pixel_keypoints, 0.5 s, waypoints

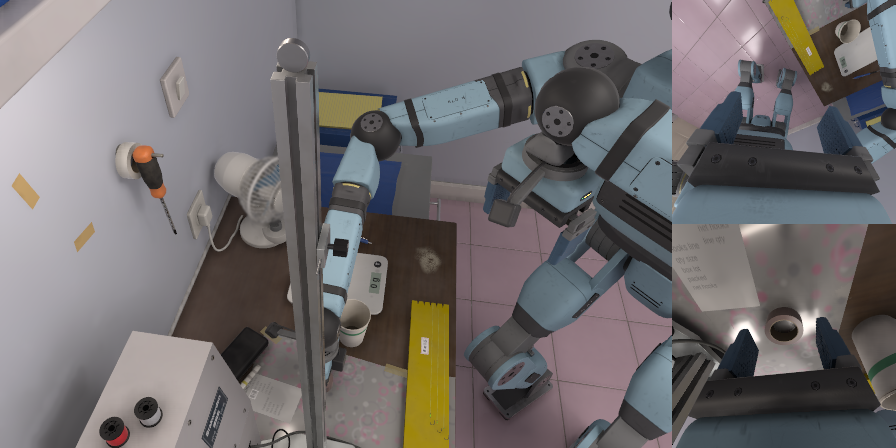R -31 299 1050, -1 68 73, 25 -71 66, 72. L 240 0 654, 0 68 73, -59 -60 55, 94. Camera 1012, 0 -68 -73

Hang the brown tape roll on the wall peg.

R484683515478756517490700511 L720386500
